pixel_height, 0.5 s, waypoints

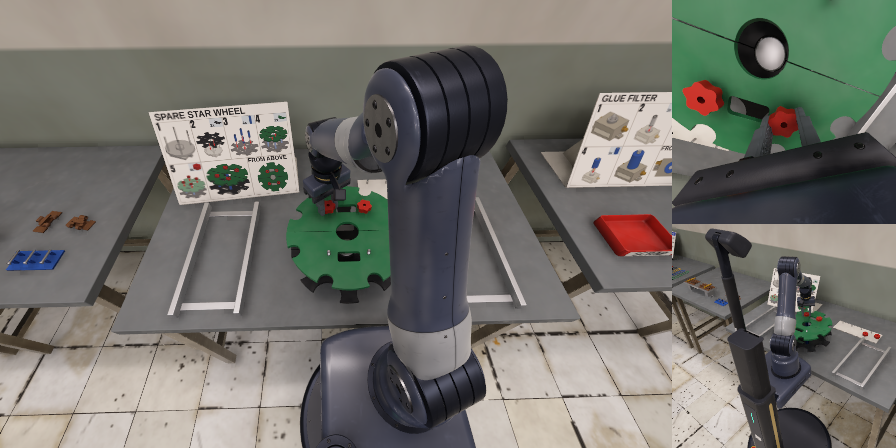R -21 568 462, 0 100 0, -79 0 -61, 34. Base. Head -3 54. Camera 734, 0 81 58, 100 0 0

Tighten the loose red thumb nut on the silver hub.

R327206167500498500510
